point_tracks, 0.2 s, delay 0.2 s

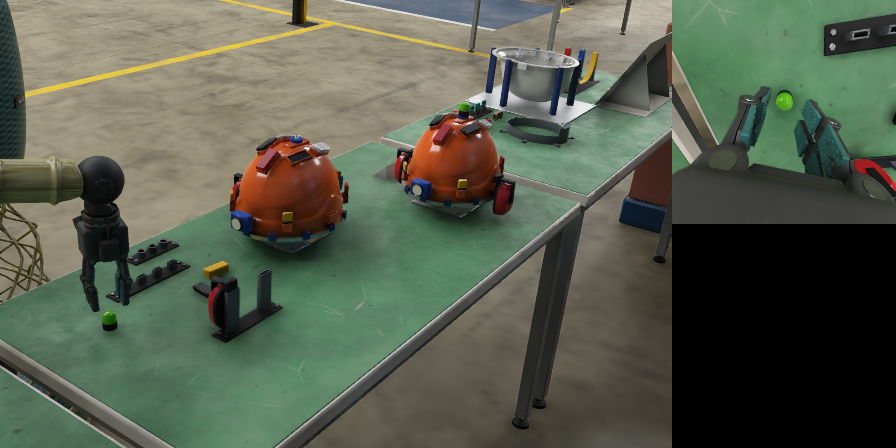R -428 131 1527, -6 90 43, 87 -17 46, 43. Base. Camera 875, 5 -90 -43
0: (102.1, 235.9, 1.475)
1: (89.3, 296.7, 1.512)
2: (123.0, 289.8, 1.541)
base: (0.000, 0.000, 0.000)

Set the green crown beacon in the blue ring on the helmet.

0: (103.3, 252.2, 1.490)
1: (90.7, 312.1, 1.527)
2: (123.9, 304.8, 1.557)
base: (0.000, 0.000, 0.001)
